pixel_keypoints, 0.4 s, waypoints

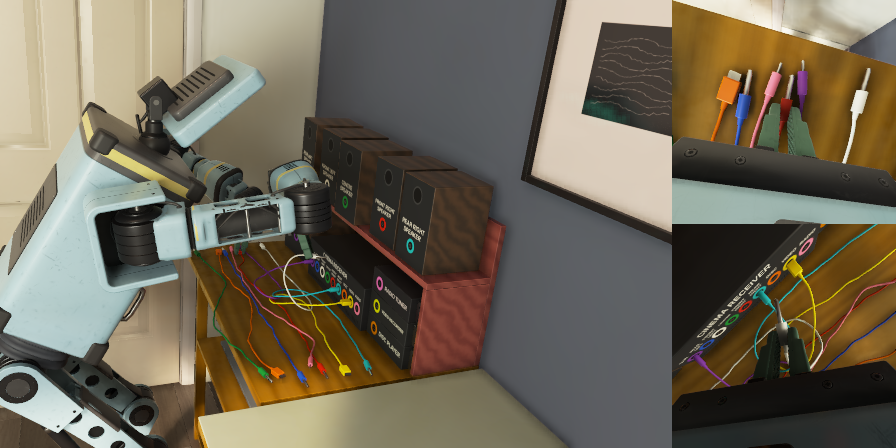R -72 75 1627, 28 92 28, -10 32 -94, 11. L -311 84 1989, -24 74 63, 91 -6 41, 11. Base. Camera 1537, 9 -94 -33

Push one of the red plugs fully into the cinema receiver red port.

R450493548462547552463551559 L409497501407537499401538502 B500500500
